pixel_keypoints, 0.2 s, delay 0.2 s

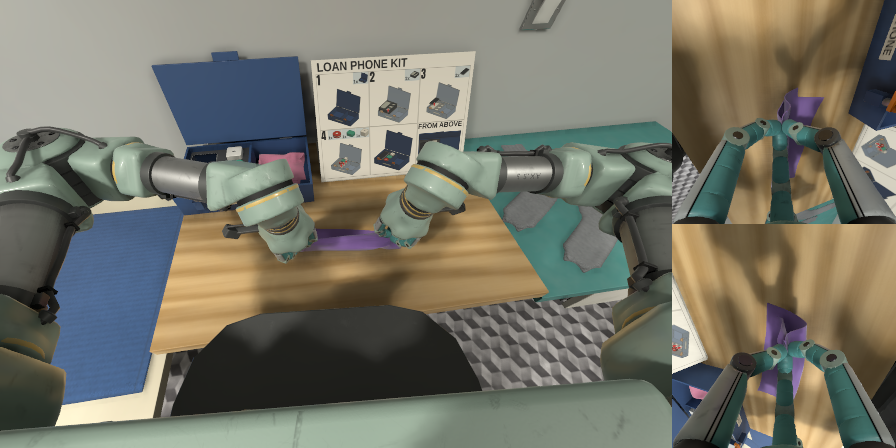R 118 17 568, -9 34 94, -38 86 -34, 0, tips 0 -4 147, 11 7 147, -4 4 147. L -83 40 550, 2 33 94, -61 -75 28, 0, tips 0 6 147, 7 -7 146, -3 -7 146. Base. Head -4 53. Camera 543, 0 -60 -80

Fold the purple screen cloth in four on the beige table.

R573513519560522529549565493t500534472i460476460m539476457 L451527532454535536471574507t500466474i464523462m534525461 B500500500 E499500
